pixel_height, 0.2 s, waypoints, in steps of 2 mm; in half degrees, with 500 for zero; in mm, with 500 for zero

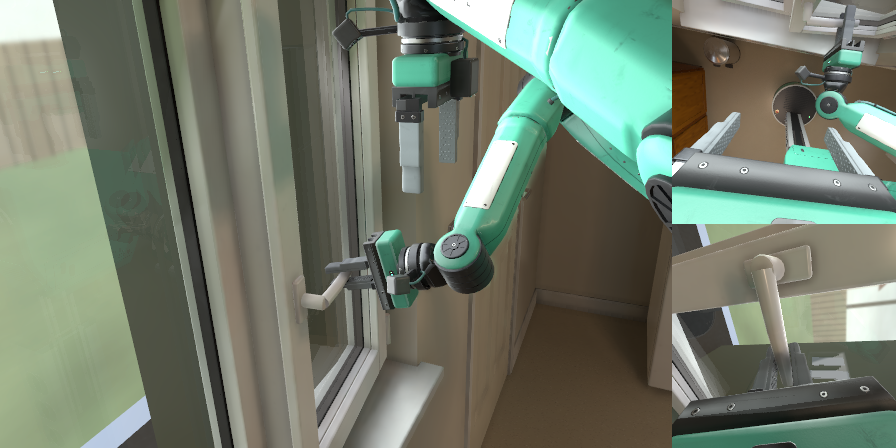R -23 390 770, -88 25 40, -24 -97 9, 17. L 97 163 579, 0 100 0, 47 0 88, 110. Camera 1774, -2 36 93, 100 6 0

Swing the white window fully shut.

R326274692501504505485 L431165805
